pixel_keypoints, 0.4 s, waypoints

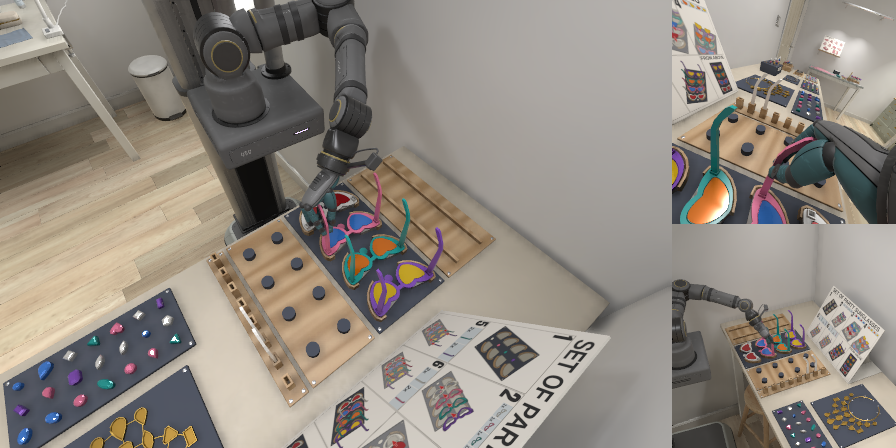R -21 11 615, 21 84 51, -87 39 -30, 0, tips 13 31 105, 14 44 106, 5 38 55. Base. Camera 1434, -2 -57 -82

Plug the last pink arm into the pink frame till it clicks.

R474426505t499507497i501494498m500500500 B500500500
